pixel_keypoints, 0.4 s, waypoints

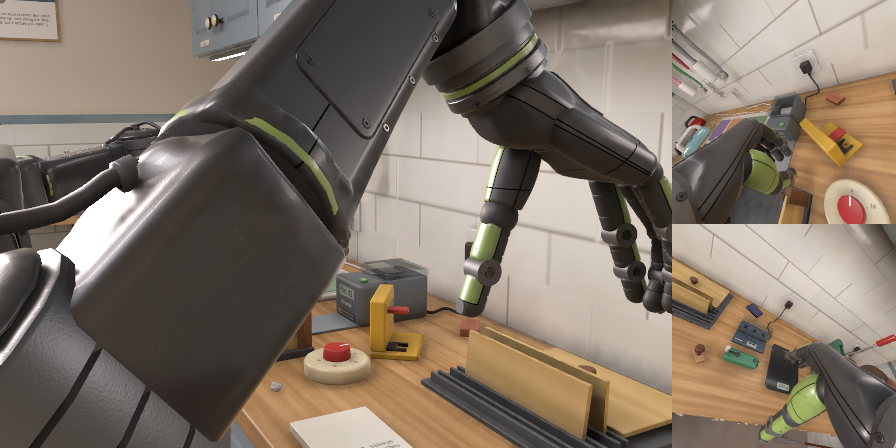R 141 43 412, 0 99 17, 98 -4 20, 96, tips 15 -12 123, 21 106 124, 4 106 125, -13 107 122, -28 104 102. L -4 57 1074, 9 96 25, -41 26 -87, 18, tips 15 -31 124, 21 -63 126, 4 -63 126, -13 -63 121, -28 -65 109. Base. Camera 406, -1 -99 -17

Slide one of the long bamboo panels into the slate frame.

R733310499 L564451405565574407579564400t500499500i500501500m500502500r500501500l500501500 B500500500
